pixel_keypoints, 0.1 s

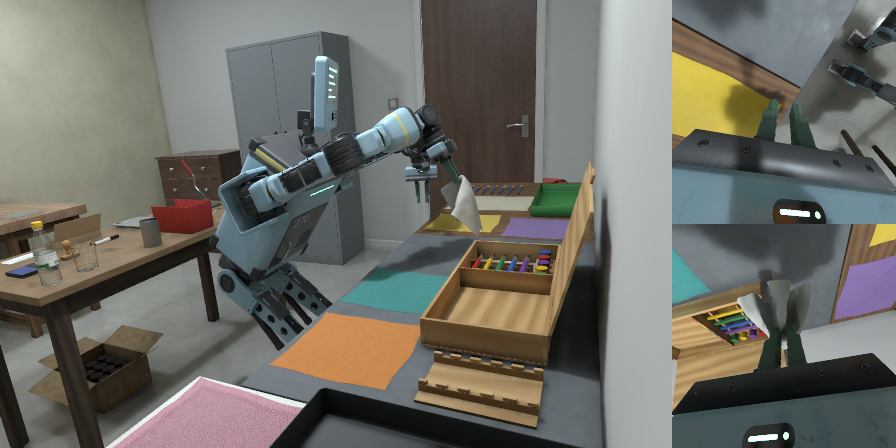R 372 -141 1418, 50 87 1, 47 -28 83, 10. L 318 -90 1688, 10 96 26, -97 4 23, 18. Base. Camera 495, -9 -96 -25

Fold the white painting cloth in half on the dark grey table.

R600381500618433503619430498
